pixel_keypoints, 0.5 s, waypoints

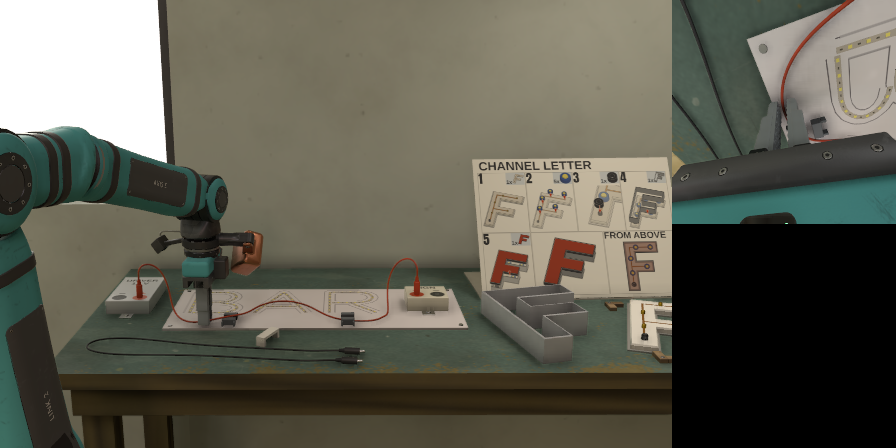R -241 170 1453, 0 97 24, 8 -24 97, 9. Camera 533, 0 -97 -24

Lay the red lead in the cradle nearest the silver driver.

R362540506364636509366630503
